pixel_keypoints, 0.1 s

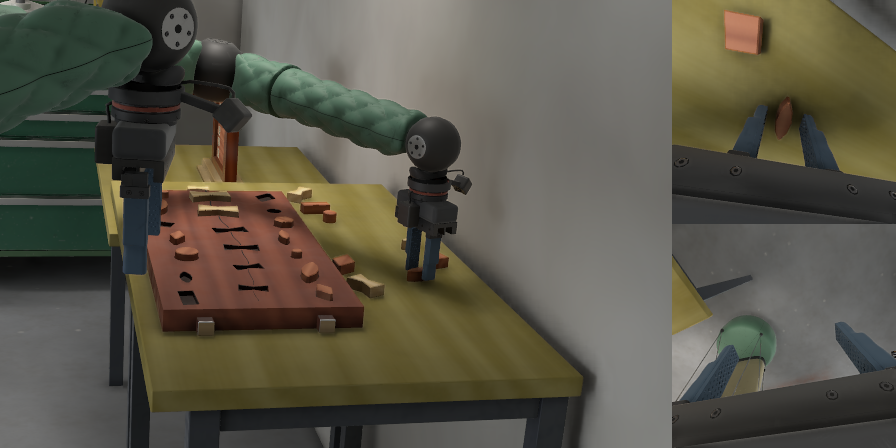R -186 16 1076, -7 96 28, 5 29 -96, 110. L 139 72 1838, -8 95 29, 50 29 -82, 38. Base. Camera 568, 8 -96 -28

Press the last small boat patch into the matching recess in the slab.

R311341500 L590458500586566508579561491 B500500500
